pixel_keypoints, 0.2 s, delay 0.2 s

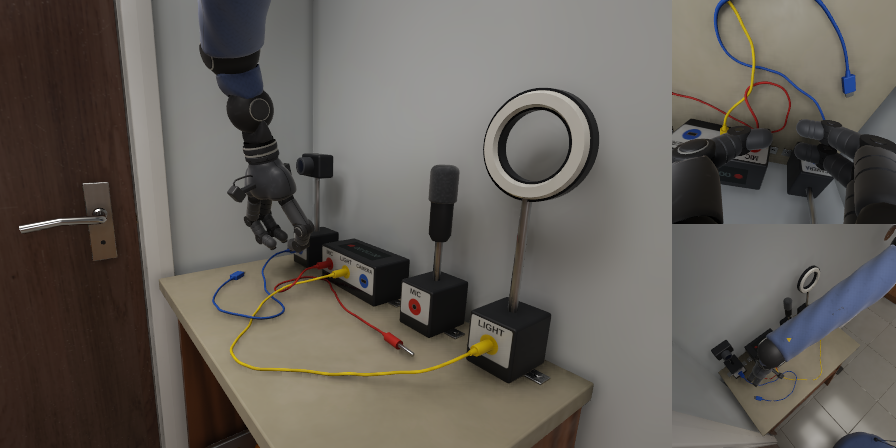R -98 43 766, 17 89 42, -73 -17 66, 26, tips 0 -25 159, 15 23 160, -15 24 160. Base. Camera 304, 2 -97 -23

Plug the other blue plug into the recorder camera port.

R408450511427537518407530508t500500500i500499500m500500500 B500500500
